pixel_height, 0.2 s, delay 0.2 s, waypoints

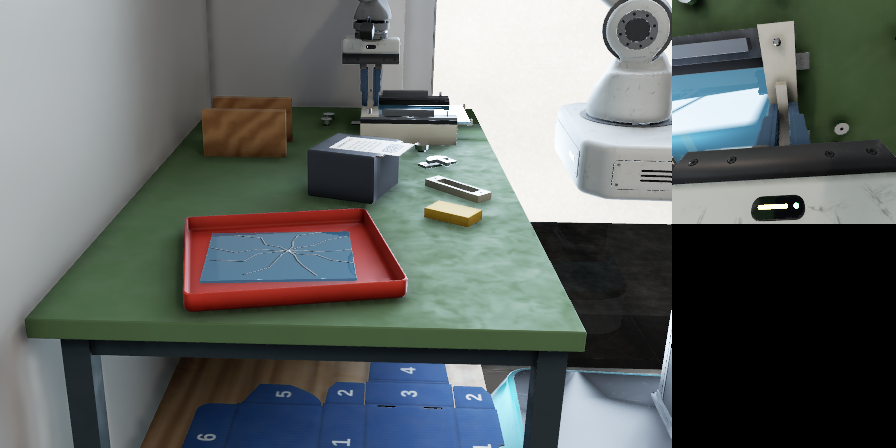R 70 332 1630, 0 100 -1, -100 0 5, 10. Base. Camera 402, 0 34 94, 100 0 0

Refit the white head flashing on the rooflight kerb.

R369098071500499500519 B500500500
